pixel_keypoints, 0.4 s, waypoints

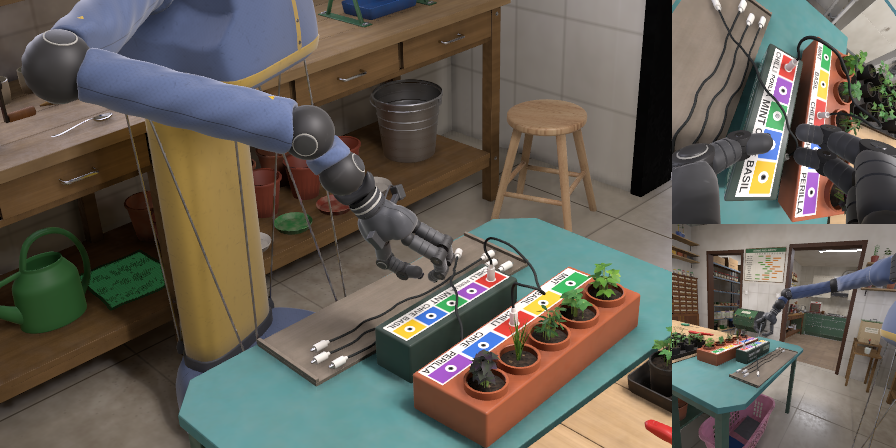R 168 90 1780, 60 67 44, 68 -15 -71, 25, tips 0 -25 159, 15 23 160, -15 23 160. Base. Camera 1878, -7 -88 -47

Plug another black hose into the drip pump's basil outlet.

R584495500589575502616571509t500500500i500501500m500500500 B500500500
